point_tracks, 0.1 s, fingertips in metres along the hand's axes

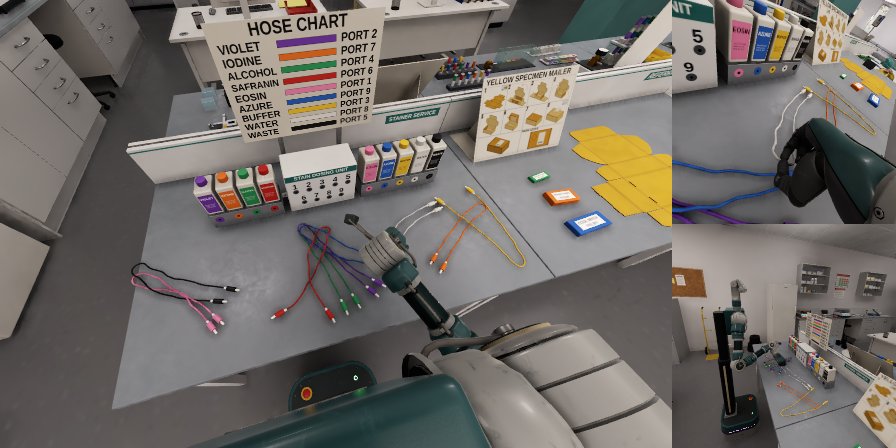R 127 71 714, -16 42 89, 71 -58 40, 0, tips 18 38 107, 19 51 108, 7 45 63, -10 41 57, -22 41 51. Base. Head -15 56. Camera 1512, 0 -56 -83
0: (393.1, 231.3, 0.607)
1: (375.8, 249.2, 0.710)
2: (380.1, 245.0, 0.718)
3 thumb: (0.018, 0.038, 0.107)
4 index: (0.019, 0.051, 0.108)
5 middle: (0.007, 0.045, 0.063)
6 ring: (-0.010, 0.041, 0.057)
7 little: (-0.022, 0.041, 0.051)
base: (0.000, 0.000, 0.000)
head: (-0.262, 0.978)

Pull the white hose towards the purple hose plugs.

0: (407.4, 240.4, 0.592)
1: (387.5, 258.4, 0.693)
2: (391.0, 253.5, 0.702)
3 thumb: (0.019, 0.047, 0.102)
4 index: (0.021, 0.042, 0.102)
5 middle: (0.007, 0.044, 0.063)
6 ring: (-0.010, 0.043, 0.056)
7 little: (-0.021, 0.041, 0.051)
